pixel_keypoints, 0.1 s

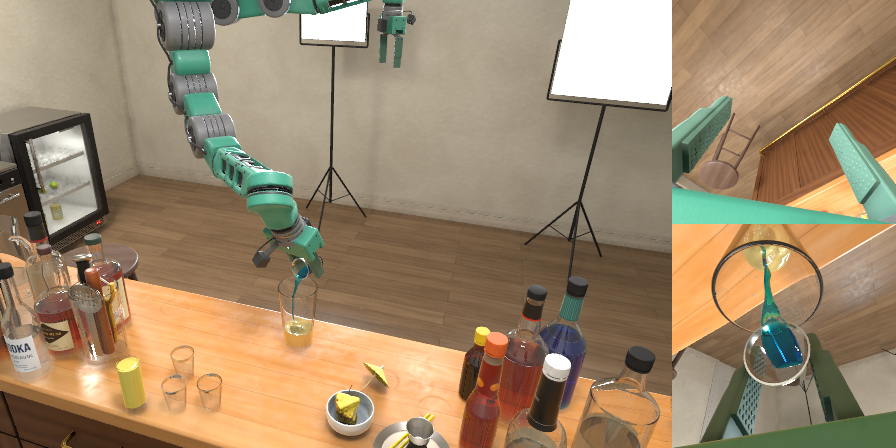R -55 101 1069, 27 64 72, -81 -25 53, 41. L 177 -537 1632, -2 90 43, 32 42 -85, 104. Base. Camera 727, 2 -90 -44

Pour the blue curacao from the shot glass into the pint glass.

R449530488484571501465561496 L555198500 B500500500
